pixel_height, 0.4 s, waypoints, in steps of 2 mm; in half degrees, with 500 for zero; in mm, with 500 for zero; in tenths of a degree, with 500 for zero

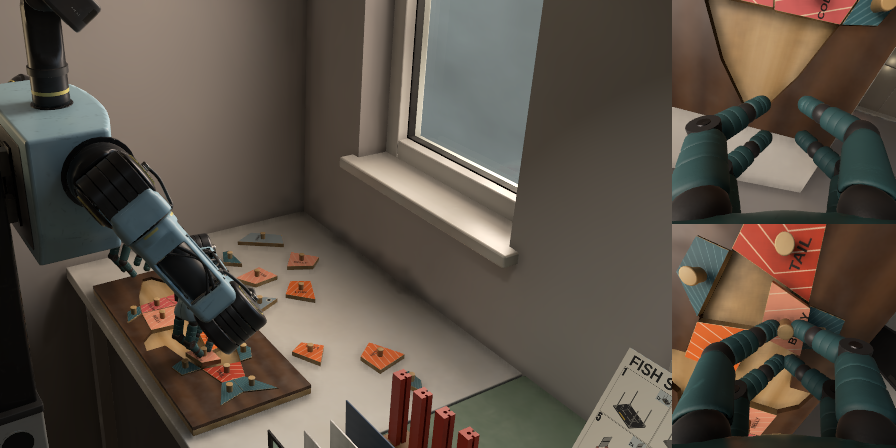R -257 995 1428, 0 100 0, -57 0 -82, 7, tips 19 -10 131, 19 13 131, -19 6 130, -19 -5 131. L -446 974 1715, 0 100 0, -64 0 -77, 23, tips 19 20 131, 19 -19 131, -19 -19 131, -19 19 131. Base. Camera 1872, 1 44 90, 100 -3 0

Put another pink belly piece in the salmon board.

R196350431500498500493t500509496i500487494m500489495r500511495 L134265449500500500500i500500500m500501500r500499500 B500500500
